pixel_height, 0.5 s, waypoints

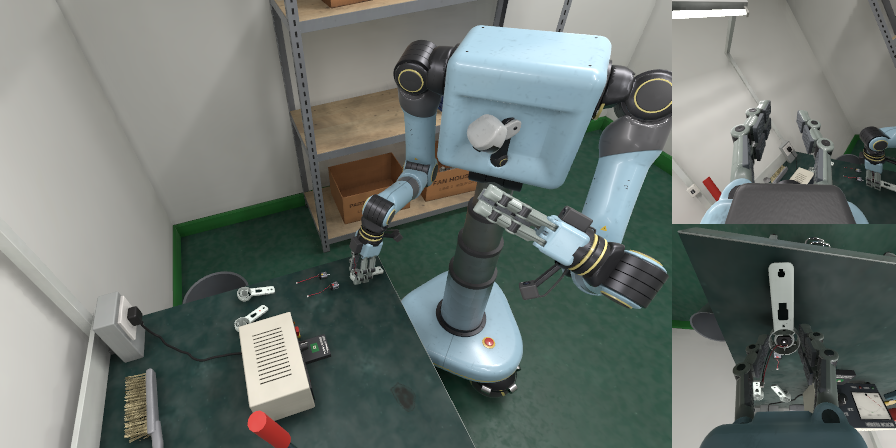R -9 905 708, -28 95 -12, 43 1 -90, 39. L 200 417 461, -81 -30 50, 28 54 79, 35. Camera 942, -5 70 71, 100 8 0

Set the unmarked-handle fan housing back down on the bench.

R356274031500500500491 L485197525500500500500
